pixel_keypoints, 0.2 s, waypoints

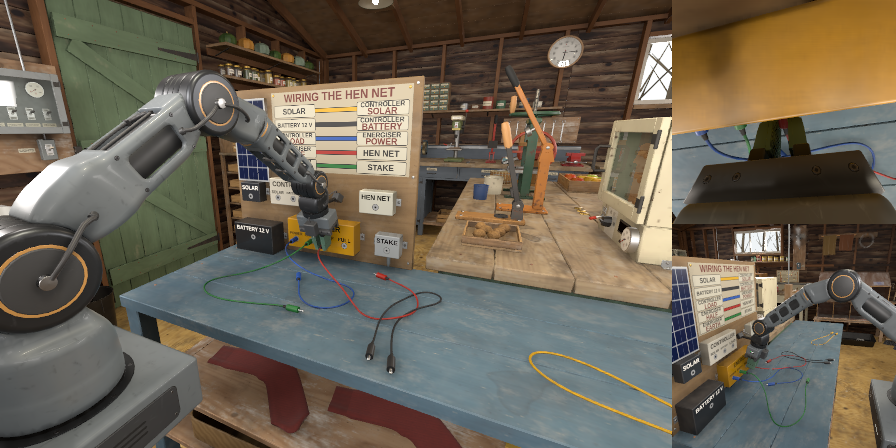R -37 54 902, 15 83 54, 90 11 -43, 12. Base. Camera 375, -1 -96 -28

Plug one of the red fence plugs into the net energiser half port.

R479472506484525503490527509 B500500500
